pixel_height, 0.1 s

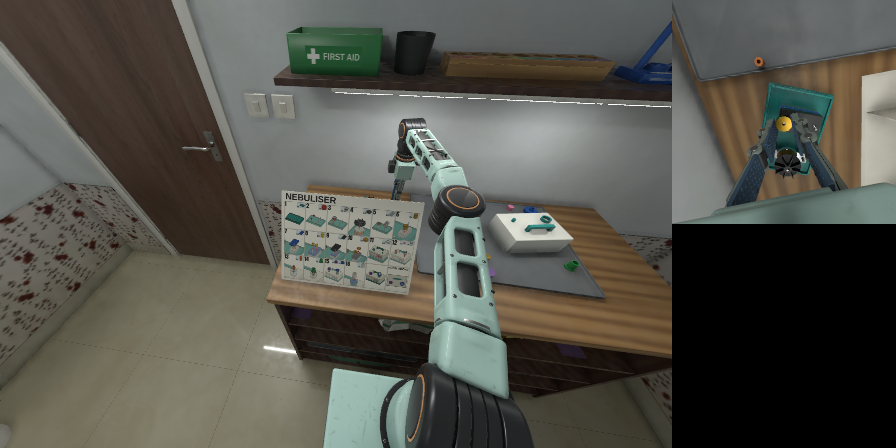R 240 582 704, 0 100 0, -6 0 -100, 25. Base. Camera 682, 0 72 69, 100 0 0

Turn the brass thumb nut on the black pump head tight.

R394197101501553501475 B500500500
